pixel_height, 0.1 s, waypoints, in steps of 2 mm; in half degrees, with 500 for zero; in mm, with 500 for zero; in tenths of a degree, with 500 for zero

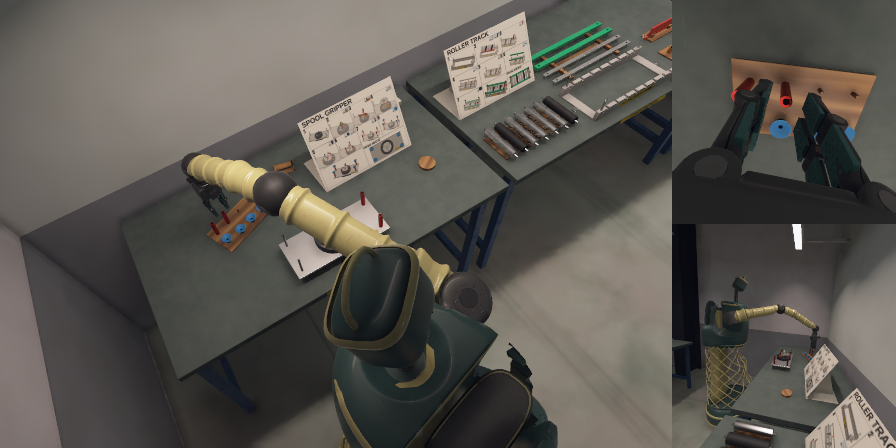R -583 1316 989, 1 100 1, 73 -1 69, 36. Base. Camera 2289, -9 83 55, 99 11 0

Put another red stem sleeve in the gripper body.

R217205487501501500500 B500500500
